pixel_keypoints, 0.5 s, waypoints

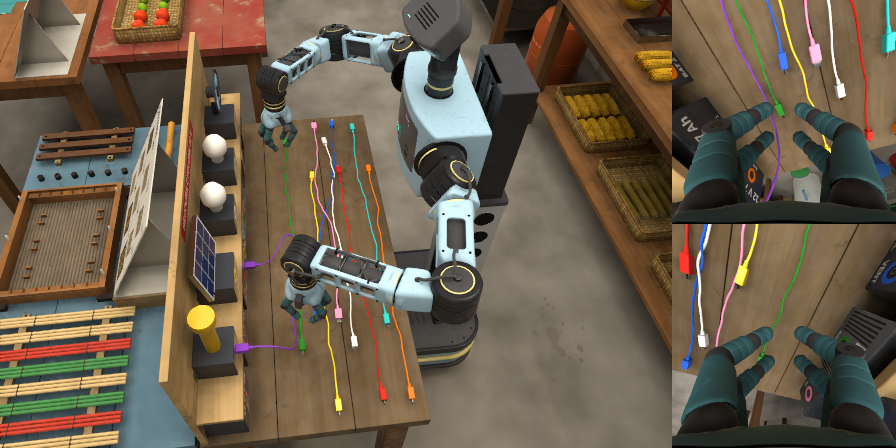R -170 -246 1601, 0 62 79, -89 36 -29, 21, tips 19 -19 131, 19 19 131, -19 19 131, -19 -19 131. L -66 199 1242, 1 61 79, 96 21 -17, 21, tips 19 19 131, 19 -19 131, -19 -19 131, -19 18 131. Base. Camera 1229, 0 -62 -79

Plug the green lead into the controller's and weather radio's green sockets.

R445321558456366551440366558t500500500i500500500m500500500r500499500 L460610537472646539452649529t500500500i500499500m500500500r500500500 B500500500
